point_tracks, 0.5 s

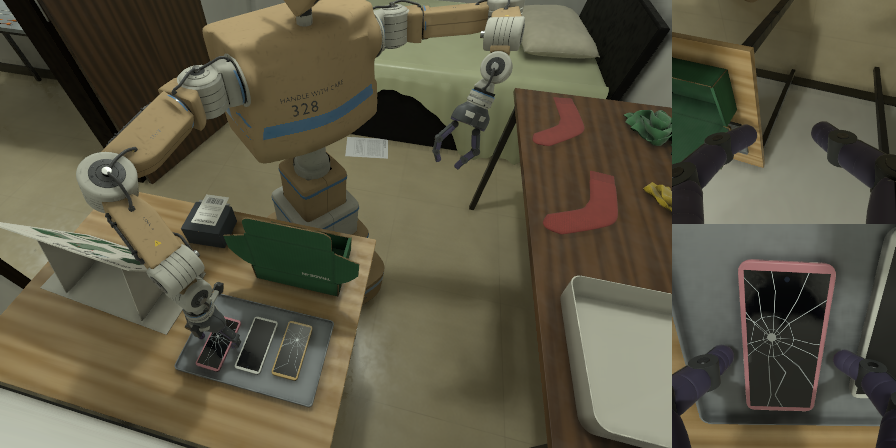R -295 288 872, -1 67 75, 96 20 -17, 74, tips 0 -45 146, 0 45 146. L 298 -168 923, -33 83 45, 94 30 13, 40, tips 0 29 146, 0 -28 147. Base. Camera 895, 0 -61 -79
0: (203.4, 316.2, 0.783)
1: (199.5, 333.9, 0.880)
2: (233.7, 343.6, 0.864)
3: (0.000, -0.045, 0.146)
4: (0.000, 0.045, 0.146)
10: (470.8, 115.0, 0.870)
11: (458.1, 162.8, 0.927)
12: (437.7, 155.4, 0.920)
13: (0.000, 0.029, 0.146)
14: (0.000, -0.028, 0.147)
base: (0.000, 0.000, 0.000)

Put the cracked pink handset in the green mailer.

0: (204.7, 317.7, 0.792)
1: (203.4, 335.8, 0.888)
2: (231.8, 343.9, 0.875)
3: (0.000, -0.034, 0.146)
4: (0.000, 0.034, 0.146)
10: (470.9, 115.0, 0.870)
11: (458.2, 162.8, 0.928)
12: (437.6, 155.4, 0.920)
